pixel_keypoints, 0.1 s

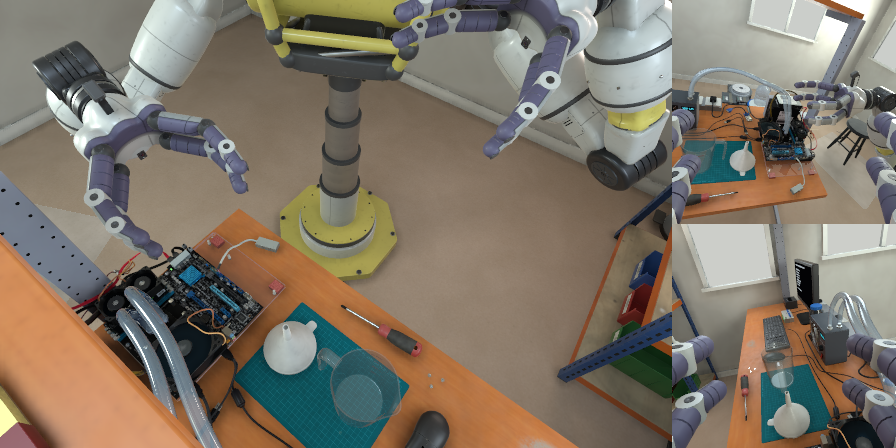R -228 -28 600, 69 70 -19, -72 62 -32, 153, tips 29 -93 234, 29 85 234, -29 85 234, -29 -85 234. L 175 -218 570, -83 56 -6, -56 -80 21, 202, tips 29 117 235, 29 -117 234, -29 -117 234, -29 117 234. Camera 842, 3 -58 -82

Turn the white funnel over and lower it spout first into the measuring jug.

R343416525421465525339541552t500509500i500488500m500488500r500512500 L678219500571206500662365500
